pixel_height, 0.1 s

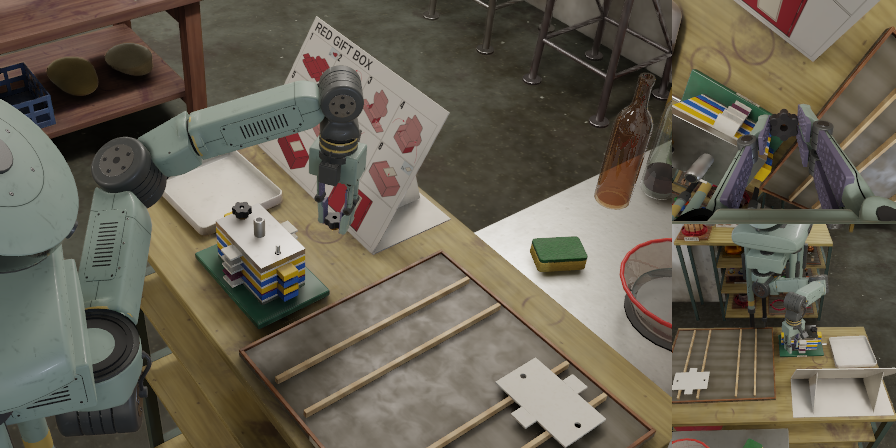R 27 993 1193, -1 100 -1, 93 1 -37, 31. Base. Camera 1126, 2 65 76, 100 -3 0

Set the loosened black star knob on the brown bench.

R334236081500553499494 B500500500
